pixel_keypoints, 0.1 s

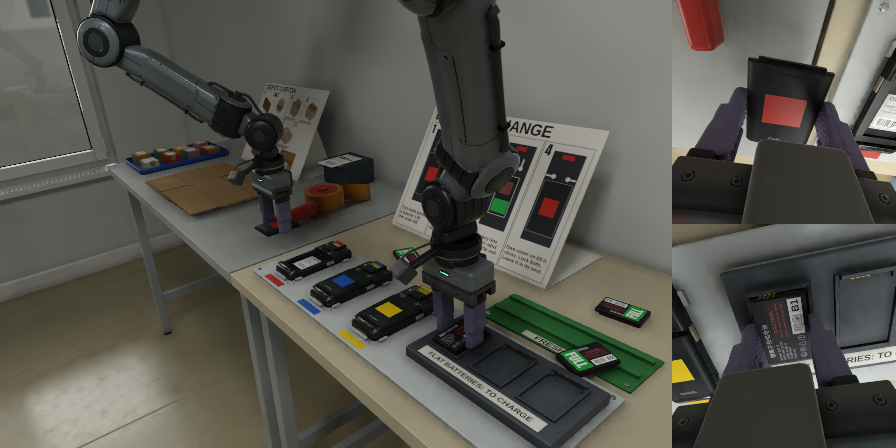R 185 157 739, 13 91 40, 58 26 -78, 45. L -135 -4 1124, 8 92 40, 58 28 -77, 66. Base. Camera 489, -8 -92 -40

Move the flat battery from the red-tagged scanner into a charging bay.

R624552502608646496637670507 L433421500449503504432489497 B500500500
